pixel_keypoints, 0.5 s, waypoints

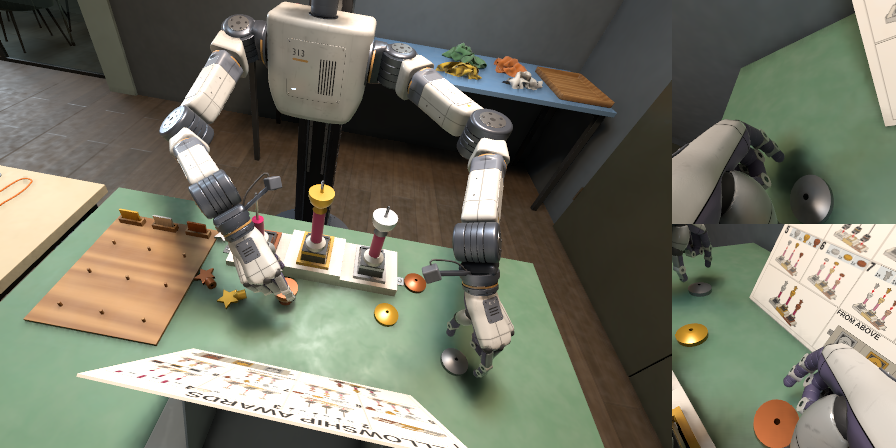R -105 117 677, 32 55 77, 37 68 -63, 46, tips 15 5 124, 15 88 125, 7 43 74, -10 40 66, -21 39 59. L 248 244 629, -12 72 69, -38 -67 64, 46, tips 15 -5 124, 15 -89 125, 6 -44 74, -10 -40 66, -22 -39 60. Base. Camera 1417, 12 -71 -69

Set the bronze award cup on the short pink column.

R421556534445578525452610533t500504500i500495500m500500500r500500500l500500500 L654639500615662503639714497t500500500i500500500m500501499r500500500l501500500 B500500500
